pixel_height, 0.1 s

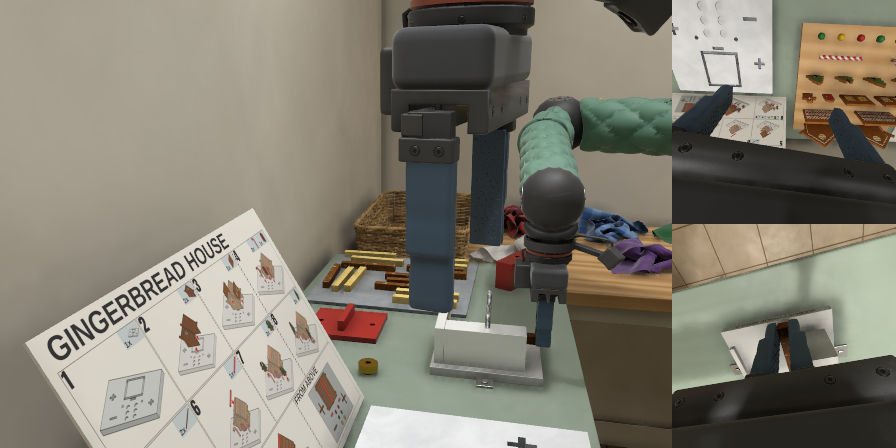R 300 401 857, 1 100 0, -26 0 -97, 12. L 71 107 341, 1 100 0, -43 0 -90, 110. Base. Camera 453, 0 25 97, 100 2 0

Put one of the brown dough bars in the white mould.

R541342040500500500499 L463250347 B500500500
